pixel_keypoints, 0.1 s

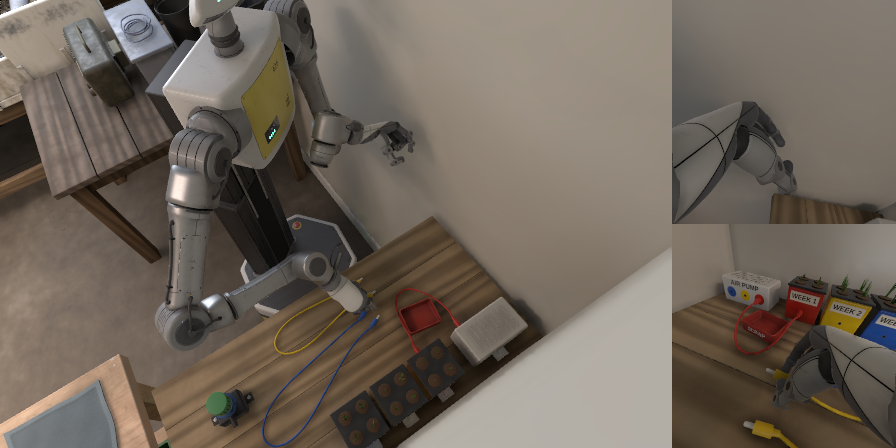R 93 216 1191, 41 21 89, 58 69 -43, 1, tips 18 39 122, 19 63 123, 7 48 73, -10 43 65. L 195 -186 1105, 68 70 19, -63 70 -34, 13, tips 16 -30 122, 18 -71 123, 7 -47 80, -11 -43 71. Base. Camera 2023, -9 -50 -86

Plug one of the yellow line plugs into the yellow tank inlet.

R508616494529609484531615488t500510497i502490496m500500497r500501497 L541348500567402501572393498t500500500i500501500m500500500r500500500 B500500500
